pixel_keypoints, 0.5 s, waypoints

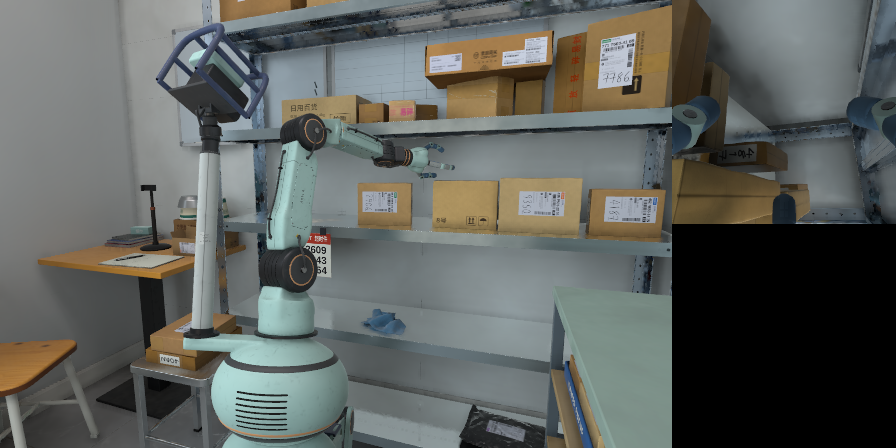R 385 -218 1502, 89 8 44, 38 -65 -66, 92, tips 0 -54 146, 46 27 147, -47 27 147. Base. Camera 1169, -2 -99 -15

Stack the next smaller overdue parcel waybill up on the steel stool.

R569405516597418496606399472t500500500i500500499m500500499
